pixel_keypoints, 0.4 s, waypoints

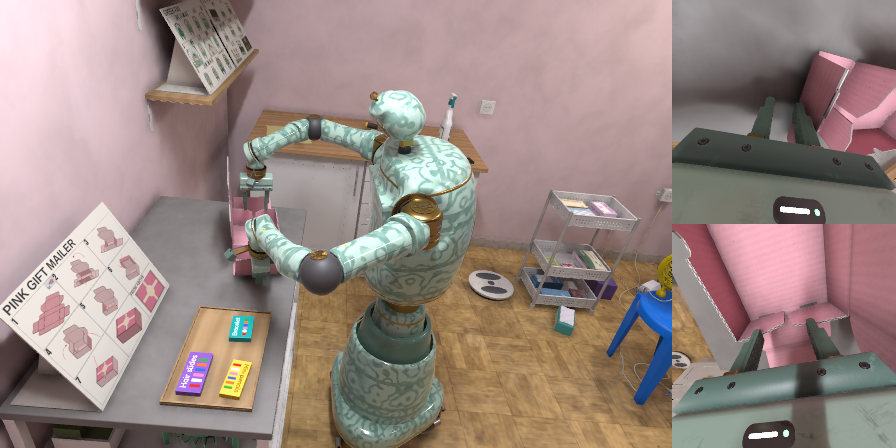R -284 -63 1602, -10 85 51, -98 0 -20, 60. L -229 152 1345, -16 64 75, -16 -77 62, 27. Base. Camera 877, 10 -85 -51

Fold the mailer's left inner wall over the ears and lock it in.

R420429504433475504407475503 L424519501421539509423571496 B500500500
